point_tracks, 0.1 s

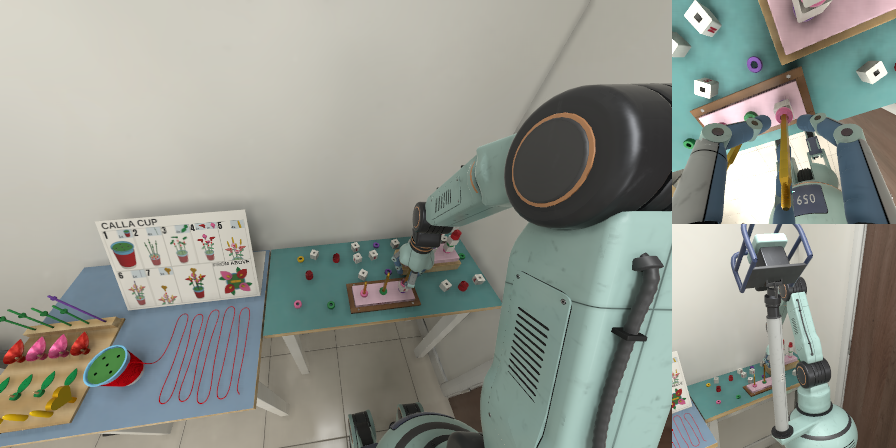R 223 161 695, 0 70 72, 72 50 -49, 35, tips 0 -25 147, 22 13 147, -22 13 147. Base. Camera 1523, 0 -69 -72
0: (416.9, 251.5, 0.609)
1: (399.3, 269.7, 0.708)
2: (414.8, 280.5, 0.681)
3: (0.000, -0.025, 0.147)
4: (0.022, 0.013, 0.147)
5: (-0.022, 0.013, 0.147)
base: (0.000, 0.000, 0.000)

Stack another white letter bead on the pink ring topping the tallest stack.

0: (421.9, 241.1, 0.576)
1: (402.8, 261.8, 0.675)
2: (419.1, 272.7, 0.649)
3: (0.000, -0.026, 0.147)
5: (-0.022, 0.012, 0.147)
